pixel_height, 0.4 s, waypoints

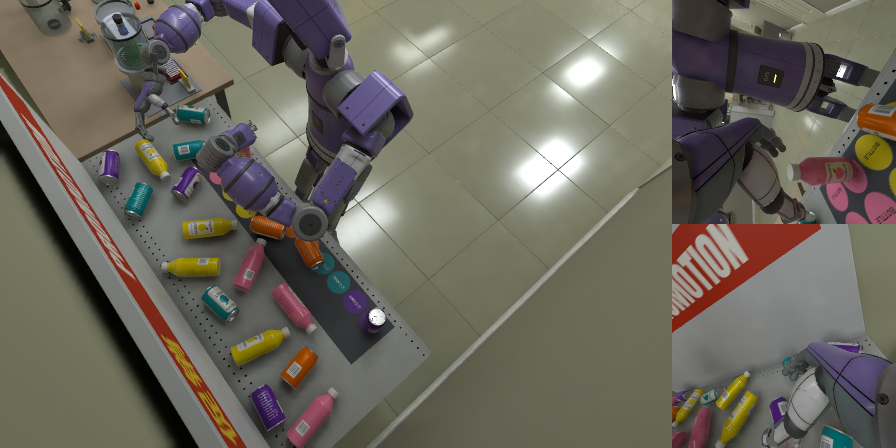R -452 1017 774, 55 49 -68, -83 22 -52, 78, tips 15 0 124, 21 93 126, 4 93 126, -12 93 122. L -228 1011 734, -39 77 50, -78 1 -63, 75, tips 15 -2 125, 21 -92 126, 4 -92 125, -13 -93 122. Base. Camera 1214, 6 90 42, 100 -7 0

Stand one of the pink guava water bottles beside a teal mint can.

R161128197500500500500t500500500i500500500m500499500r500500500 L234129199469544485501t500500500i500500500m500500500r500500500 B500500500
